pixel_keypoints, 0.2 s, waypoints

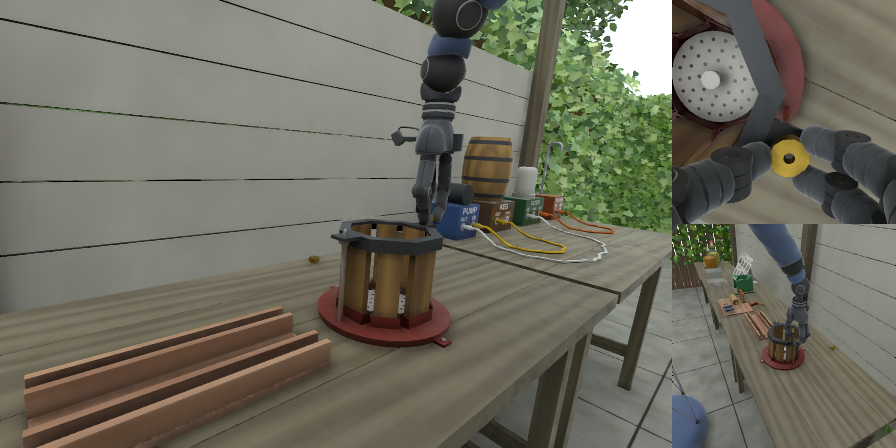R 181 -22 700, -6 98 20, 49 -15 86, 16, tips 0 -19 175, 15 21 178, -15 17 177. Base. Camera 297, 6 -98 -20

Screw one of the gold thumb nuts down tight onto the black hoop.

R595389500585482514592480487t500524489i500479492m500481492 B500500500
